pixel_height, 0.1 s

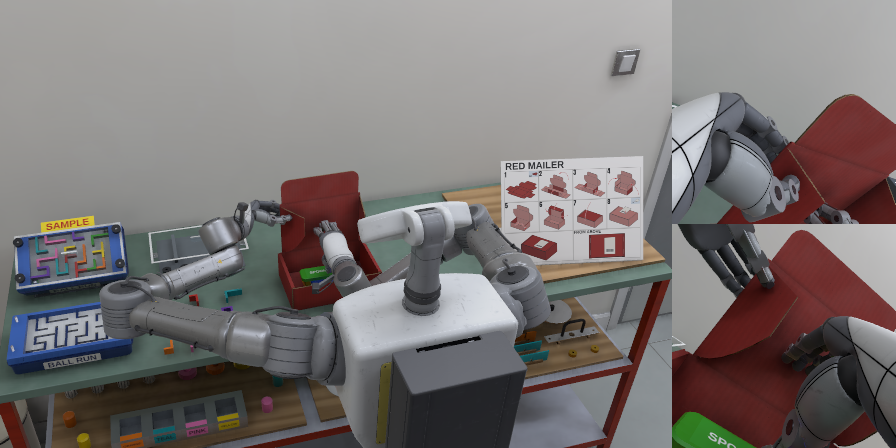R -21 1171 1558, -20 67 71, -19 -74 65, 92, tips 11 1 133, 25 109 135, 7 109 136, -11 109 131. L -118 1072 1577, 91 31 27, 29 -3 -96, 13, tips 17 -41 131, 24 -69 133, 6 -72 133, -11 -73 131. Base. Camera 1274, 1 57 82, 100 -1 0

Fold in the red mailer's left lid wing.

R322251096500500500512t498483496i500500500m500500500r500499500 L288214202500500500487t498491497i499511497m500505500r500505500 B500500500
